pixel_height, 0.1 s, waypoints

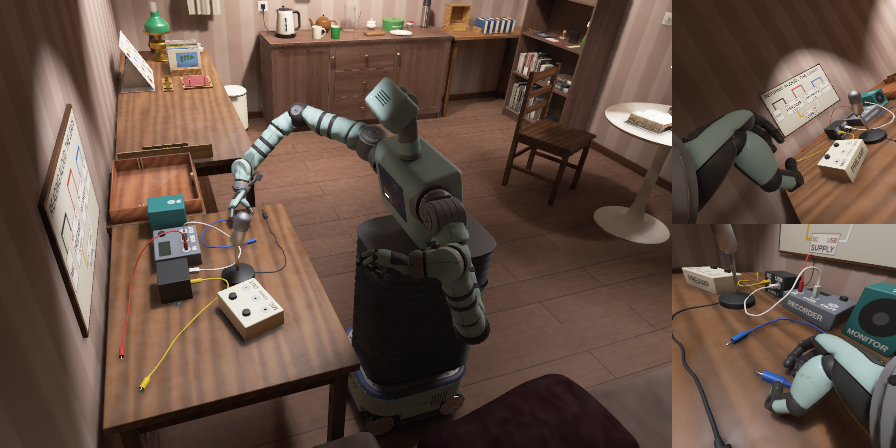R -291 982 1486, 45 80 -39, -70 4 -72, 14, tips 14 21 91, 15 58 91, 5 37 62. L 100 734 917, -59 76 28, 80 59 9, 15, tips 14 -20 91, 14 -59 92, 5 -37 62. Base. Camera 998, 2 55 83, 100 -4 0

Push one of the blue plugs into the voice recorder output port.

R246225000500500500493t500505500i500495500m500500499 L365269264500499500501t499501500i500500500m500500500 B500500500
